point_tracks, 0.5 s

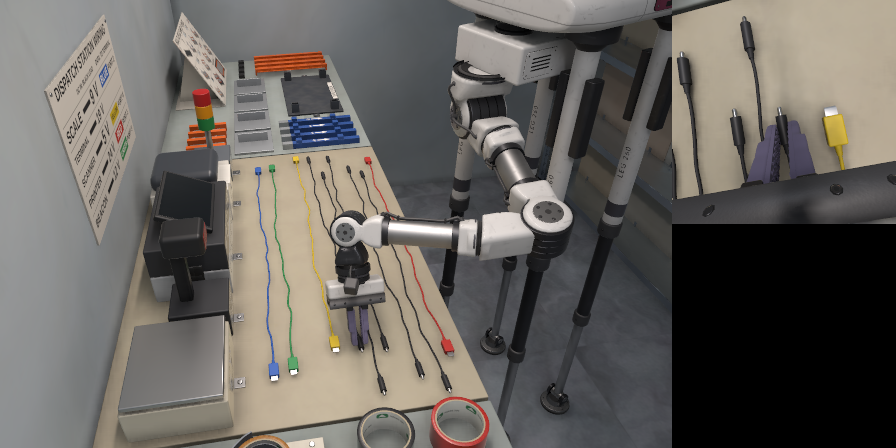R 47 229 1091, 10 98 16, -98 12 -13, 10. Base. Camera 1649, -2 -82 -57
0: (353.0, 279.2, 1.072)
1: (365.7, 335.6, 1.093)
2: (350.9, 337.8, 1.089)
base: (0.000, 0.000, 0.000)

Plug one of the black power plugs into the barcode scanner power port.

0: (349.7, 262.9, 1.046)
1: (358.2, 321.9, 1.066)
2: (348.1, 322.8, 1.064)
